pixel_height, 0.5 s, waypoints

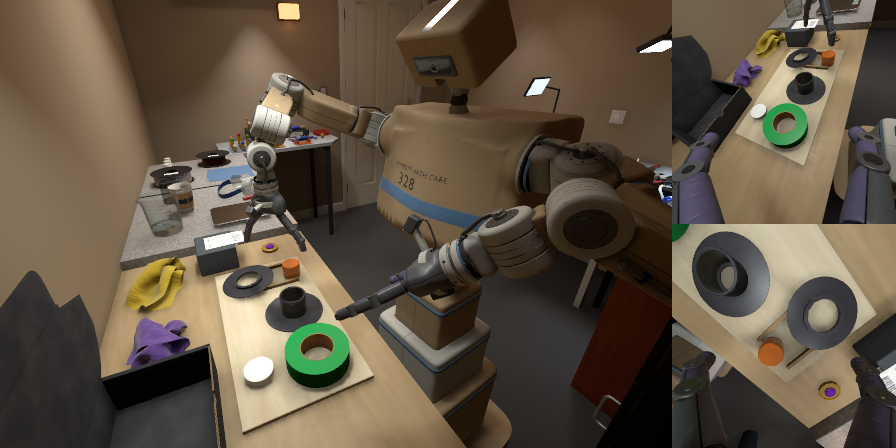R -177 415 726, 0 100 0, -93 0 36, 126, tips 0 -85 140, 0 84 141. L 48 341 418, -69 62 37, 61 21 77, 126, tips 0 81 142, 0 -83 141. Base. Camera 542, -1 45 90, 100 3 0

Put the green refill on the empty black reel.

R273243127500500500500t500500500i500500500 L339334101513478481500t500496501i500507503 B500500500
